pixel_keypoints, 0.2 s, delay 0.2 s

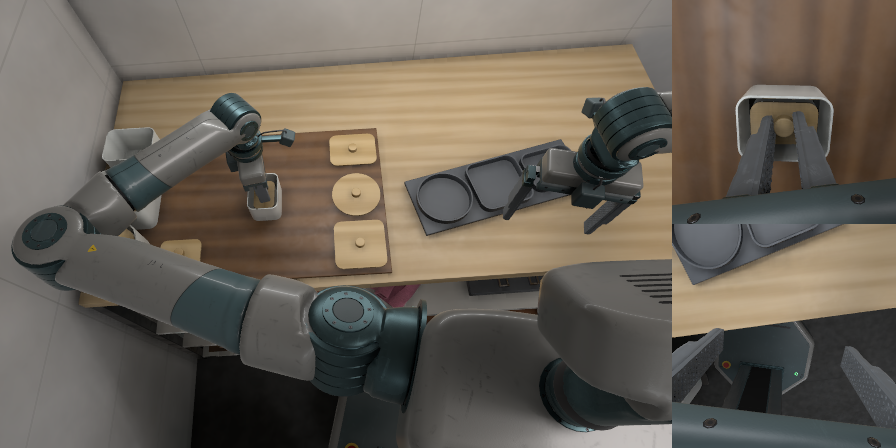R 377 -10 765, 4 43 90, 97 18 -13, 128. L -168 -74 996, 4 43 90, 22 88 -43, 20. Base. Camera 922, -4 -43 -90

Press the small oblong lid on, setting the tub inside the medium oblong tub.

R742438500 L416408501429466498426436504 B500500500
